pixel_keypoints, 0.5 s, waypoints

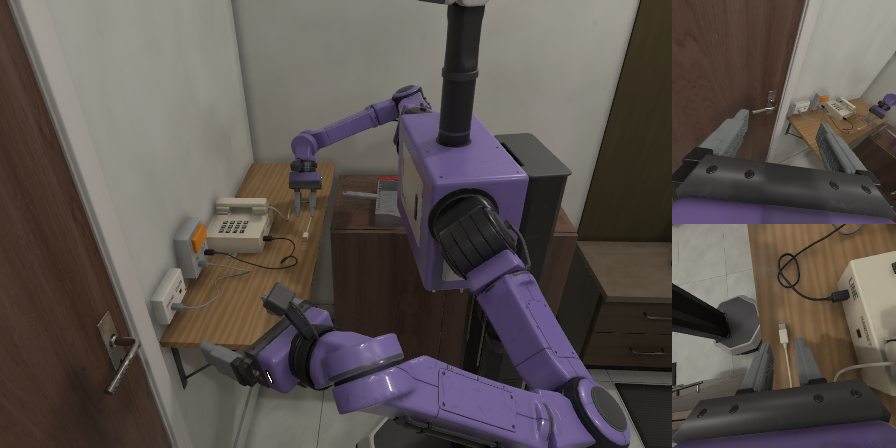R -94 -34 1489, -2 100 -2, -100 -2 9, 32. L -120 134 630, -73 -7 68, 63 -47 62, 94. Base. Camera 839, -4 -84 -54

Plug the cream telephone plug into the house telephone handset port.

R469451504479509505459509505
